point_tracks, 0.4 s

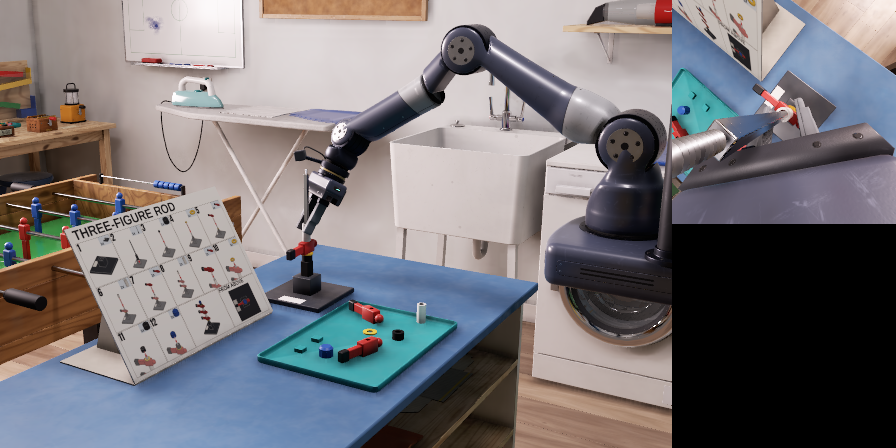R -68 6 1902, -46 89 3, -40 -24 89, 32. Base. Camera 1407, 0 -97 -26
0: (328.9, 177.8, 1.898)
1: (308.8, 228.5, 1.879)
2: (300.3, 222.9, 1.925)
base: (0.000, 0.000, 0.000)

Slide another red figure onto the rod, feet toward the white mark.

0: (349.8, 166.1, 1.909)
1: (331.6, 217.1, 1.892)
2: (321.6, 211.4, 1.937)
